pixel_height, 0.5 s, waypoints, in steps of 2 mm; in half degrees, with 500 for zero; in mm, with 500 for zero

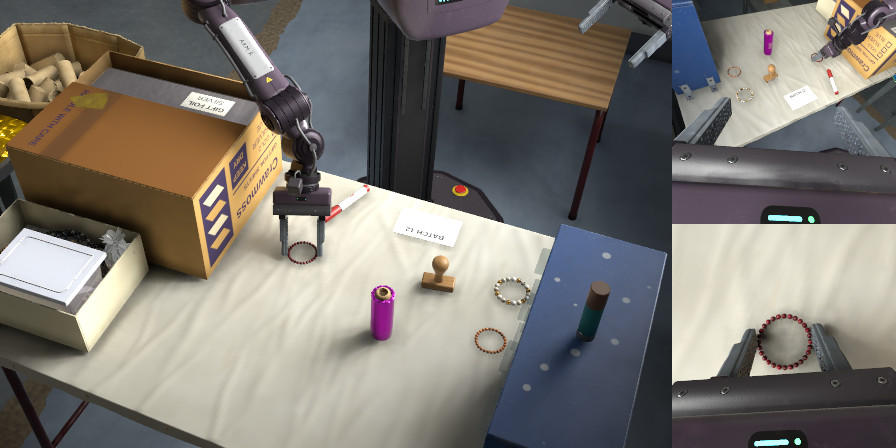R -79 1192 1127, -2 86 -51, -100 0 4, 58. L 475 820 1272, -71 55 -44, -56 -6 82, 110. Camera 1958, -1 71 71, 100 1 0

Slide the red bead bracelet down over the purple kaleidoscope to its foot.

R312242407499500500494 L609041569500500500500
